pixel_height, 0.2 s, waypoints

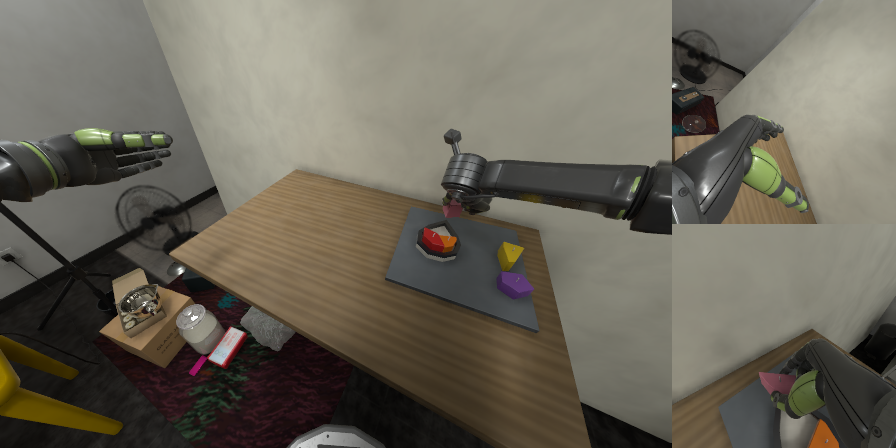R 320 344 513, -8 81 58, 99 0 13, 13, tips 15 26 124, 15 64 125, 7 45 63, -10 42 56, -22 41 51. L -301 128 389, 78 9 62, 62 -23 -75, 96, tips 15 12 123, 21 -106 124, 4 -106 125, -13 -107 122, -28 -104 102. Base. Camera 456, -1 63 77, 100 1 0

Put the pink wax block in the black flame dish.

R448204112500536500487t501514497i502487497m500500500r500500500l501499501 L159138329500500500500 B500500500
